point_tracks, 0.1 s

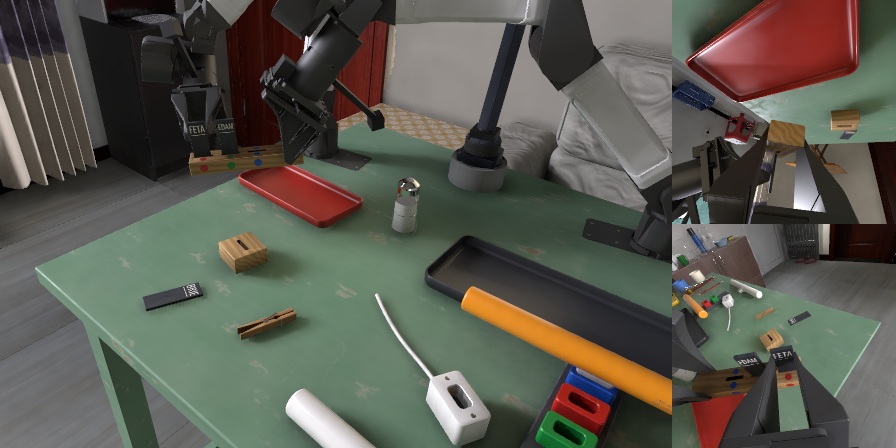R -204 -142 734, 17 86 -49, -98 12 -12, 24. L -70 -111 767, -62 70 35, 16 55 -82, 36. Camera 429, 4 -84 -55
0: (194.5, 69.6, 0.792)
1: (211.9, 125.5, 0.737)
2: (181.8, 128.4, 0.731)
10: (337.9, 89.2, 0.726)
11: (291.3, 159.0, 0.745)
12: (288.2, 143.6, 0.790)

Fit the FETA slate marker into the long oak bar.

0: (194.6, 69.6, 0.792)
1: (208.7, 125.7, 0.736)
2: (185.4, 128.1, 0.732)
10: (338.0, 89.3, 0.726)
11: (291.1, 157.5, 0.749)
12: (288.5, 144.8, 0.786)
